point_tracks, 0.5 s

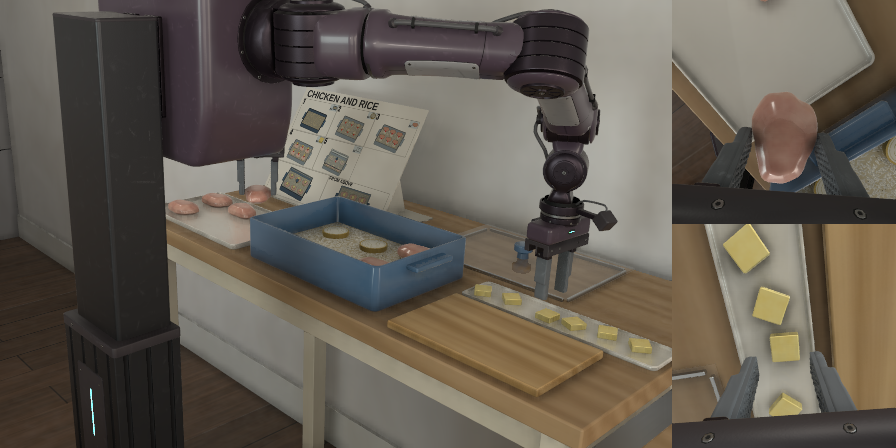R 362 107 1292, -2 95 31, -78 18 -60, 44. L -165 -75 1624, -3 95 32, 100 1 4, 55. Base. Camera 560, 2 -95 -31
0: (558.8, 219.1, 1.255)
1: (562.0, 282.7, 1.312)
2: (538.6, 291.4, 1.273)
10: (256.5, 131.6, 1.586)
11: (274.7, 187.9, 1.625)
12: (239.1, 187.4, 1.622)
base: (0.000, 0.000, 0.000)

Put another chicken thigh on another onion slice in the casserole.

0: (559.1, 218.3, 1.254)
1: (562.3, 281.9, 1.311)
2: (538.9, 290.7, 1.272)
10: (292.1, 128.4, 1.550)
11: (305.1, 189.0, 1.567)
12: (279.4, 182.9, 1.608)
